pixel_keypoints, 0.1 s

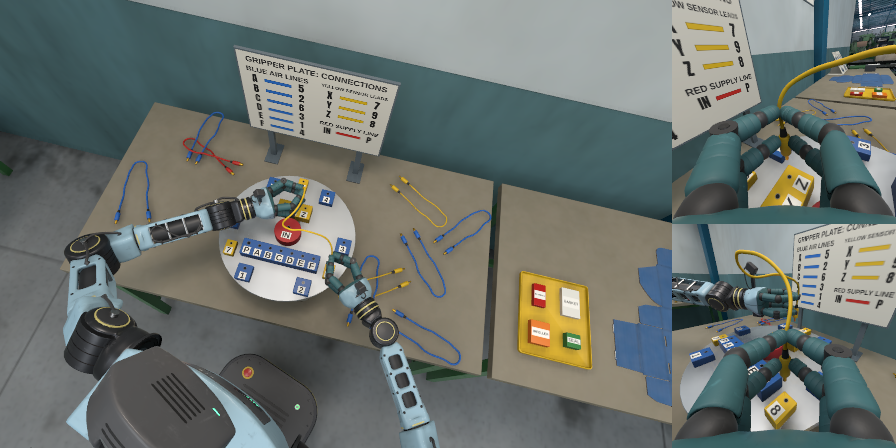R -7 97 993, -55 -76 35, 83 -49 25, 0, tips 19 -2 130, 19 9 132, -19 12 131, -19 -10 131. L -99 -83 1056, 93 -28 23, 34 91 -26, 0, tips 18 3 130, 19 -12 130, -19 -10 128, -19 12 128. Base. Camera 1939, 7 -41 -91

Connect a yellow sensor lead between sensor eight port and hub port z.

R518614533492560530498554529t500521487i500465476m500467479r500532479 L425478530467465527465456527t500480487i500532481m500524486r500475485 B500500500
